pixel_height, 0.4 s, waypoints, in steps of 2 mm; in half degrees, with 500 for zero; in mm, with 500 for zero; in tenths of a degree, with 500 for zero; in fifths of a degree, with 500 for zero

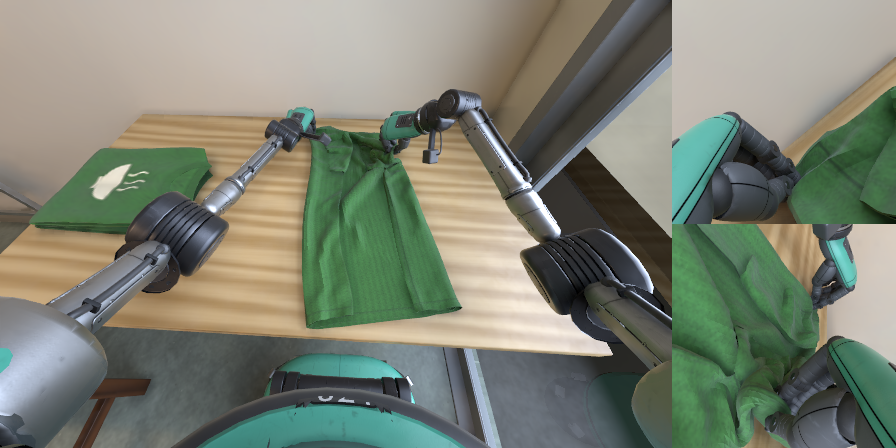R 154 402 536, 12 90 41, -94 -3 35, 0, tips 16 36 125, 21 52 126, 3 51 127, -12 47 122, -27 49 109. L -87 434 671, 7 85 52, -18 53 -83, 0, tips 15 -51 121, 22 -53 126, 4 -46 125, -12 -47 122, -28 -49 109. Base. Head 3 46. Camera 1249, -1 82 57, 100 1 0

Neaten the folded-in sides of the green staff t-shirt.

R392147424500500500500t506546473i497473486m502484491r500500500l500500500 L310132406500500500500t506470480i497524488m502511493r500500500 B500500500
